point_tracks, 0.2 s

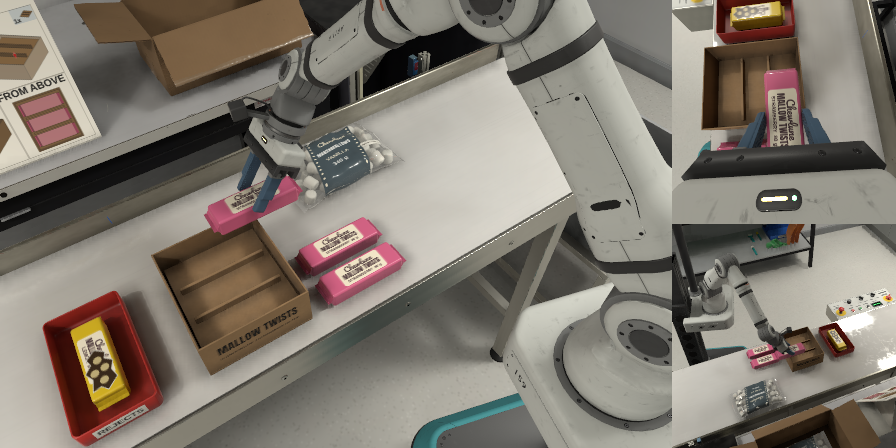R -144 -50 881, -44 78 44, -53 -62 58, 51. Base. Camera 784, -5 -66 -75
0: (278.9, 133.7, 0.828)
1: (260.7, 206.1, 0.860)
2: (242.8, 181.7, 0.901)
base: (0.000, 0.000, 0.000)

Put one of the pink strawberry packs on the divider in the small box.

0: (248.5, 146.7, 0.812)
1: (231.0, 219.5, 0.845)
2: (214.8, 195.5, 0.884)
base: (0.000, 0.000, 0.001)
